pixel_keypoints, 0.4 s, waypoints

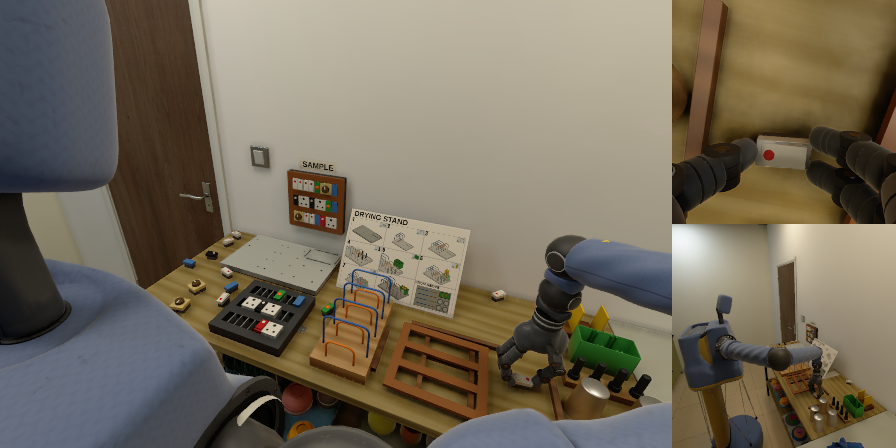R 474 385 809, -4 90 44, -97 -13 18, 40, tips 0 -33 177, 15 30 178, -15 30 178. Base. Camera 738, 2 -89 -45

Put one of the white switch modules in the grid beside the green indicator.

R676631492672687497654684488t500521494i500485496m500483495
